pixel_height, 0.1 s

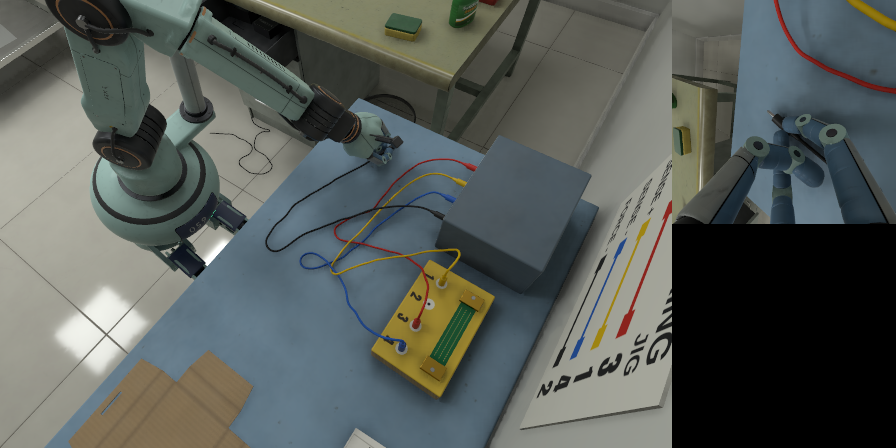R 65 723 597, 52 79 32, -68 61 -40, 16, tips 0 28 101, 9 2 146, -10 2 146. Base. Camera 744, -6 87 49, 100 6 0

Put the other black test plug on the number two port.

R386140052497498499485t500500500i490499495m510499496
